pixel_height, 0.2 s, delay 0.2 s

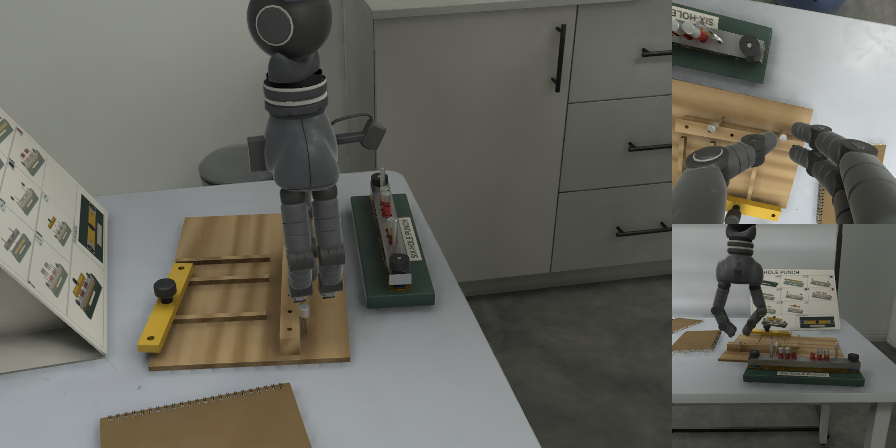R -42 473 758, 2 100 -6, 20 -7 -98, 14, tips 0 -20 177, 15 17 178, -15 17 178. Camera 553, -2 48 88, 100 3 0

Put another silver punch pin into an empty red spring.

R308275077500501501501t500500500i500500500m500499500
